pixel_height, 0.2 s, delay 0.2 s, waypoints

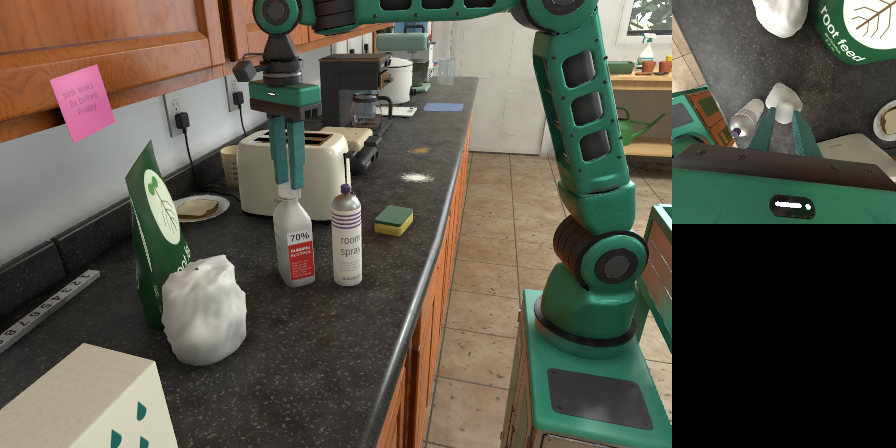R -93 283 777, -1 100 0, -72 -1 69, 31. Camera 486, -2 43 90, 100 4 0

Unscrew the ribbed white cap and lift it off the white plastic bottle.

R289191179501489499500
